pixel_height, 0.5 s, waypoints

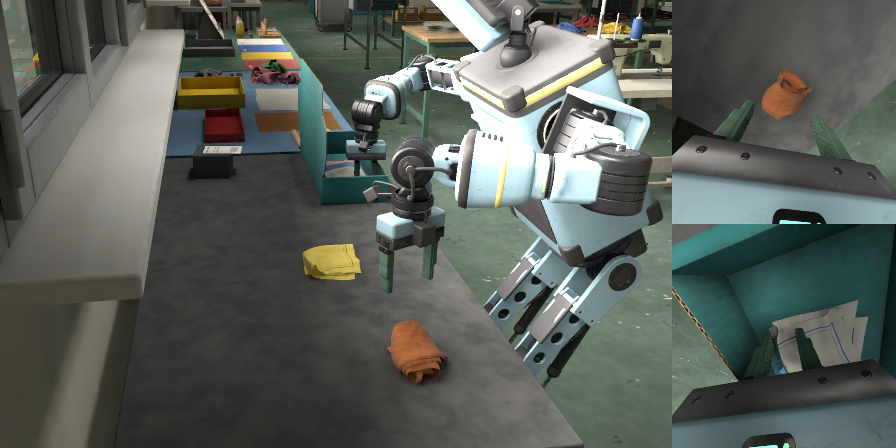R 95 681 1899, 0 100 1, -100 0 -10, 32. L 132 550 1047, 0 100 -1, 83 0 56, 80. Base. Camera 710, 1 40 92, 100 -2 0

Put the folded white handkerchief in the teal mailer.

R364181030500500500482 B500500500
